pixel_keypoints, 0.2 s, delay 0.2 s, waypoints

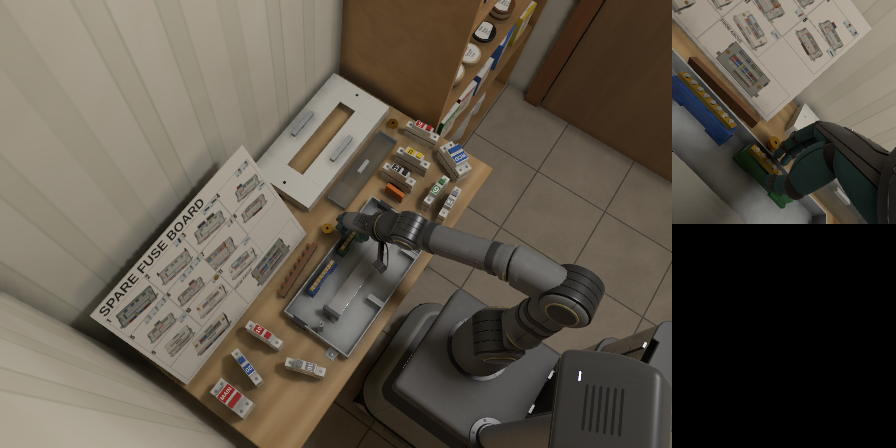R 34 23 1332, -9 32 94, -82 -56 12, 22, tips 13 22 104, 20 56 105, 5 56 106. Base. Camera 1290, 3 -37 -93

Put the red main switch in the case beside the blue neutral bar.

R522471457525510461506491461t500499500i501500500m500500500 B500500500
